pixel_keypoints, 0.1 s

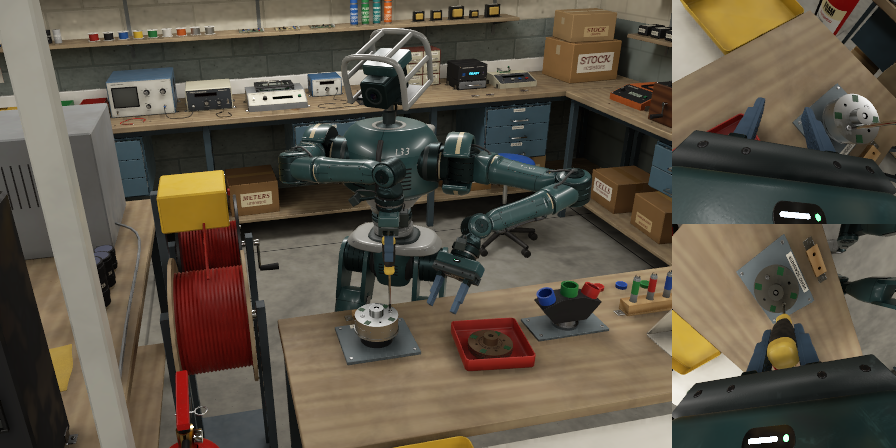R 130 71 1540, 3 91 42, 12 -42 90, 29. L 255 191 1506, -43 88 -20, -77 -24 59, 52. Base. Camera 962, -3 -91 -42

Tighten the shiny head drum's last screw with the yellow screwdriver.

R552475500553545508550539491 L624551500 B500500500
